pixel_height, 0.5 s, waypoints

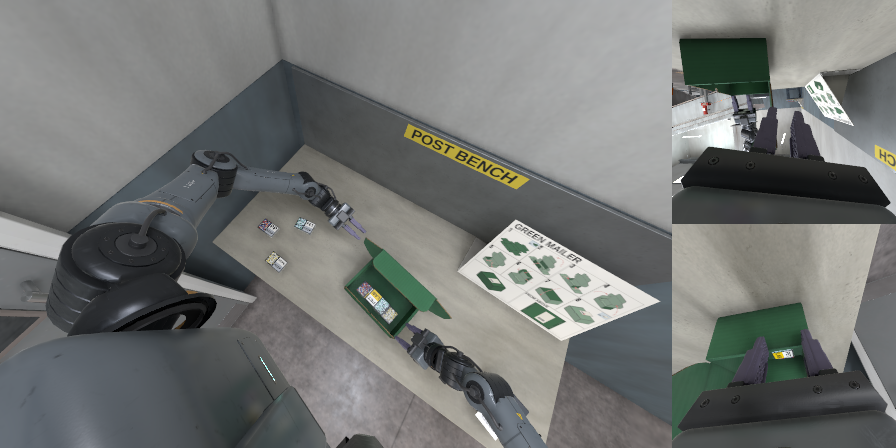R 236 854 -37, -35 86 37, -72 0 -69, 47. L 90 787 305, 73 39 -56, 67 -25 70, 22. Base. Camera 943, 0 92 40, 100 0 0

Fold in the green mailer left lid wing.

R403334083499500500500 L370236155472508512500 B500500500
